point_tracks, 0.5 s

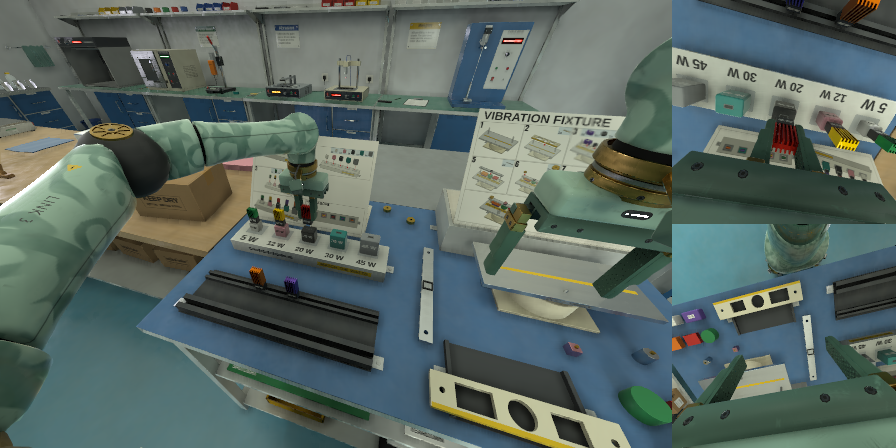R 257 60 272, 0 78 63, -96 -18 22, 110. L -78 -26 607, 0 78 63, -96 -18 21, 25. Base. Camera 457, 0 -77 -63
0: (628.8, 185.8, 0.196)
1: (612.8, 285.4, 0.258)
2: (487.7, 261.4, 0.286)
10: (302.4, 172.9, 0.532)
11: (298.6, 212.1, 0.612)
12: (314.2, 214.9, 0.602)
base: (0.000, 0.000, 0.000)

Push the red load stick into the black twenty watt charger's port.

0: (629.1, 185.9, 0.196)
1: (612.9, 285.6, 0.258)
2: (487.7, 261.5, 0.286)
10: (303.4, 177.3, 0.540)
11: (303.7, 216.1, 0.618)
12: (310.7, 217.4, 0.614)
